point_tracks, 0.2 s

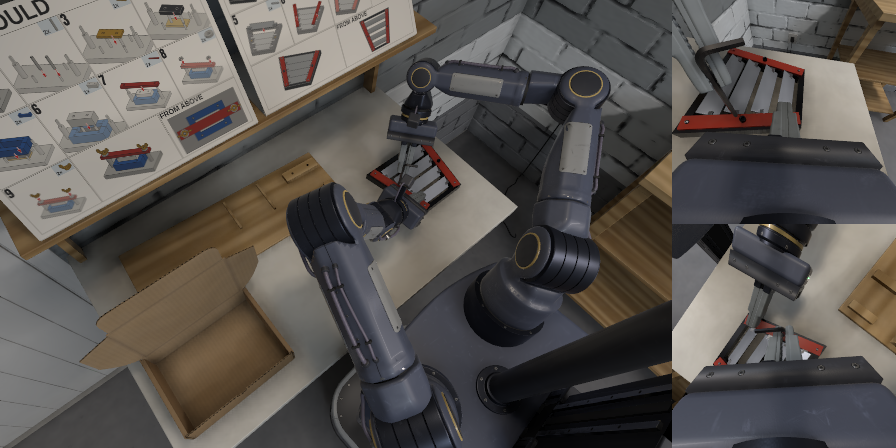R 168 -141 1025, -12 85 51, -98 -18 6, 5. L 217 -71 1058, 60 -29 74, 70 63 -32, 0. Base. Camera 1755, 4 -48 -88
0: (412.9, 119.7, 0.964)
1: (407.2, 167.5, 1.025)
2: (397.4, 165.8, 1.026)
10: (396.3, 208.1, 0.969)
11: (422.1, 198.0, 1.055)
12: (416.1, 193.3, 1.062)
base: (0.000, 0.000, 0.000)

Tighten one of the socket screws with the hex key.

0: (410.7, 120.6, 0.975)
1: (408.3, 168.2, 1.033)
2: (400.4, 167.9, 1.032)
10: (396.6, 208.2, 0.969)
11: (422.4, 198.2, 1.055)
12: (416.4, 193.4, 1.061)
